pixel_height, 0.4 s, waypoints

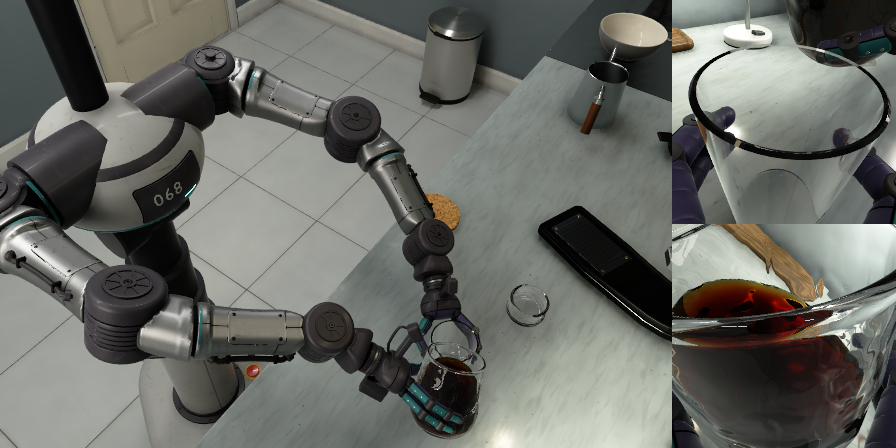R 138 656 278, 87 37 -32, -9 -53 -84, 73, tips 0 -44 96, 8 39 97, -8 41 97. L 162 709 362, 11 24 -96, -99 0 -12, 50, tips 0 31 95, 8 -30 97, -8 -31 97. Camera 776, 0 76 65, 100 -1 0

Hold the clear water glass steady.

R448388126479500506485t500542495i500466496m500466496 L450355068500500500486t500465488i500532491m500532491
